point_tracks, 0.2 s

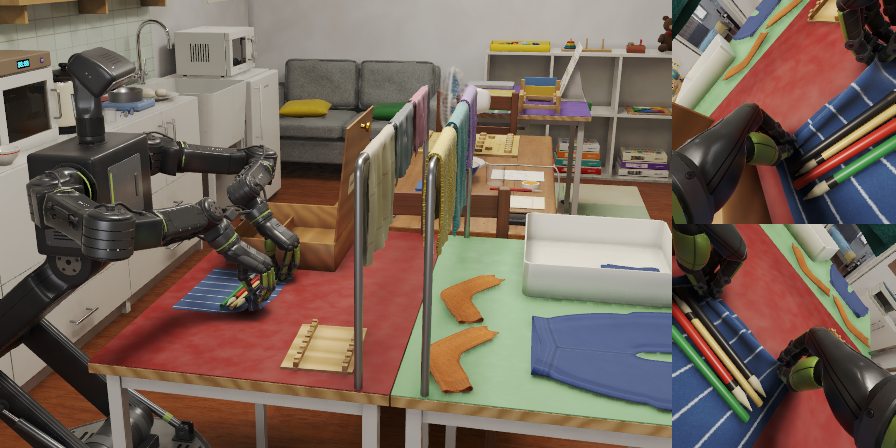R -179 163 1866, 0 96 30, 100 -2 7, 0, tips 15 47 121, 21 58 125, 4 54 124, -12 51 122, -28 53 110. L -133 124 2037, 0 95 32, -92 -12 36, 0, tips 14 -40 125, 22 -51 126, 4 -50 125, -13 -47 121, -28 -49 109. Base. Camera 1527, -1 -95 -30
0: (253.3, 244.9, 1.830)
1: (250.3, 295.9, 1.865)
2: (259.2, 295.6, 1.867)
3: (0.015, 0.047, 0.121)
4: (0.021, 0.058, 0.125)
5: (0.004, 0.054, 0.124)
6: (-0.012, 0.051, 0.122)
7: (-0.028, 0.053, 0.110)
10: (279.3, 227.3, 1.998)
11: (276.7, 273.2, 2.040)
12: (284.1, 274.4, 2.033)
13: (0.014, -0.040, 0.125)
14: (0.022, -0.051, 0.126)
15: (0.004, -0.050, 0.125)
16: (-0.013, -0.047, 0.121)
17: (-0.028, -0.049, 0.109)
base: (0.000, 0.000, 0.000)

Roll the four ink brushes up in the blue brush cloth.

0: (253.0, 244.7, 1.830)
1: (250.1, 295.7, 1.865)
2: (259.1, 295.4, 1.867)
3: (0.019, 0.064, 0.113)
4: (0.020, 0.042, 0.119)
5: (0.004, 0.049, 0.122)
7: (-0.028, 0.054, 0.110)
10: (279.3, 224.3, 1.997)
11: (276.7, 270.3, 2.039)
12: (284.1, 271.5, 2.031)
13: (0.016, -0.053, 0.121)
14: (0.021, -0.043, 0.123)
15: (0.004, -0.048, 0.124)
16: (-0.013, -0.048, 0.121)
